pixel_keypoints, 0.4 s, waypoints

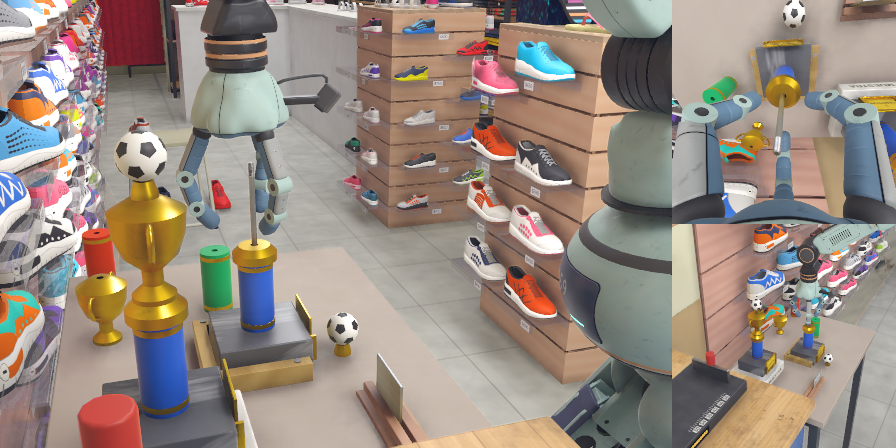R -94 -12 734, 1 93 37, -29 36 -89, 54, tips 0 -36 146, 30 16 146, -31 17 146. Base. Camera 409, 0 -94 -34

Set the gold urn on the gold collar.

R335289477355444491334488460t500492500i509505500m492505500
